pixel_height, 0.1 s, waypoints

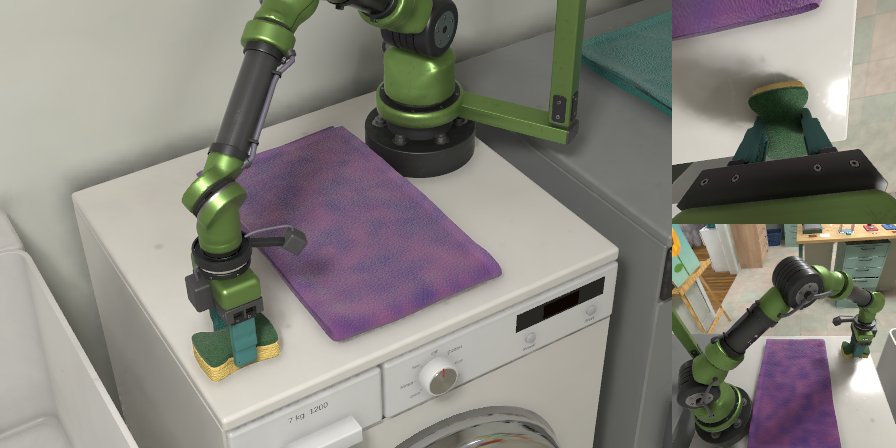R -173 944 1015, 0 100 -1, 49 0 -87, 47. Camera 966, -3 60 80, 100 5 0

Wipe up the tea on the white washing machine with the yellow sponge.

R211311020500500500498
